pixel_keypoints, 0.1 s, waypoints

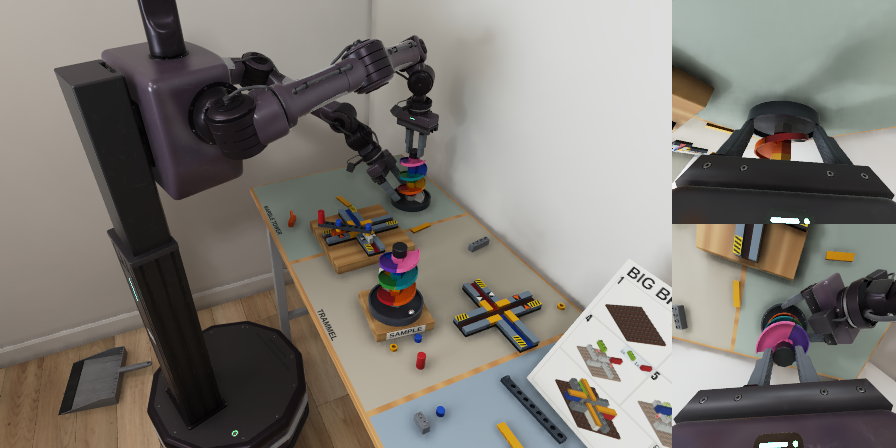R 230 -214 1332, 2 81 59, -69 -42 59, 31. L 199 -108 1427, 62 74 26, 35 -56 75, 85. Base. Camera 797, -2 -81 -59

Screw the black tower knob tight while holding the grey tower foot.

R581332501580396494575383508 L539407503565438504558464504 B500500500
